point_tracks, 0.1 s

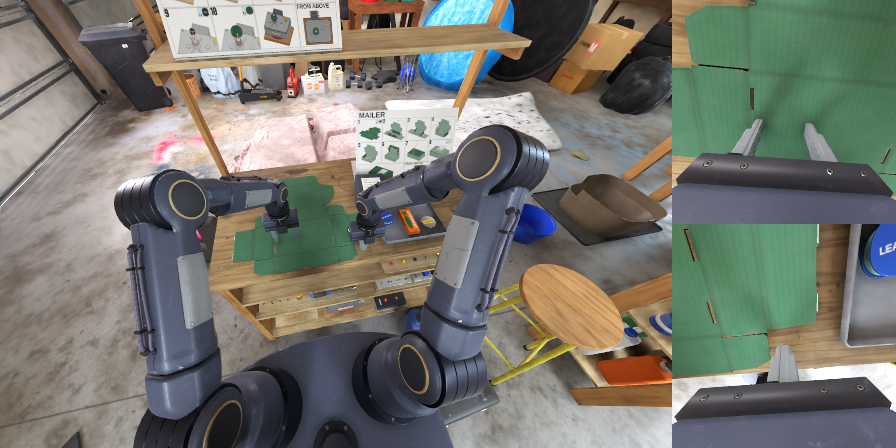R 95 76 779, 0 62 79, 98 -15 12, 0. L -181 45 816, 0 62 79, 98 -16 12, 60. Base. Head -12 52. Camera 1562, 0 -62 -78
0: (366.0, 223.7, 0.685)
1: (359.5, 245.4, 0.778)
2: (365.1, 244.4, 0.780)
10: (278.8, 214.1, 0.721)
11: (296.2, 233.7, 0.820)
12: (274.2, 237.3, 0.811)
base: (0.000, 0.000, 0.000)
head: (-0.202, 0.902)

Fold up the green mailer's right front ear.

0: (363.3, 225.1, 0.689)
1: (357.1, 246.5, 0.782)
2: (362.7, 245.6, 0.785)
10: (279.5, 217.0, 0.732)
11: (296.6, 236.1, 0.831)
12: (274.8, 239.6, 0.822)
